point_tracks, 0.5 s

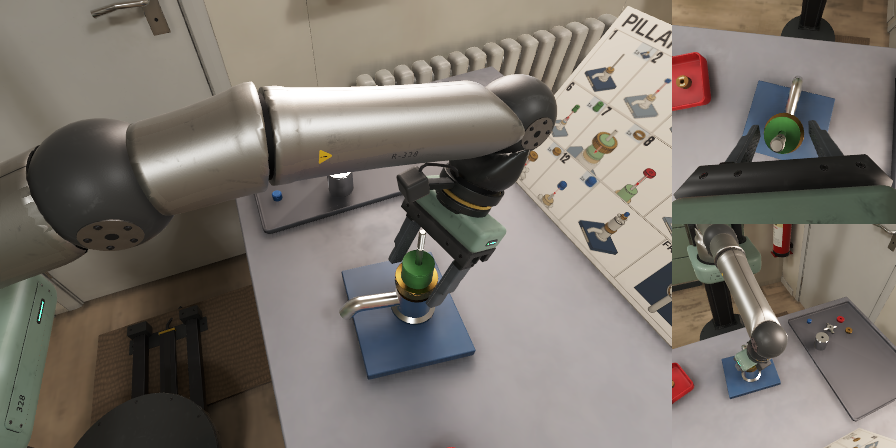R 105 67 497, -30 77 56, -51 -63 59, 69. Base. Camera 530, -9 -64 -76
0: (459.7, 200.4, 0.429)
1: (438.3, 299.5, 0.471)
2: (395.0, 251.2, 0.523)
base: (0.000, 0.000, 0.000)

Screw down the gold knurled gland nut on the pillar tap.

0: (437.9, 188.1, 0.442)
1: (450.1, 285.3, 0.480)
2: (384.1, 262.2, 0.511)
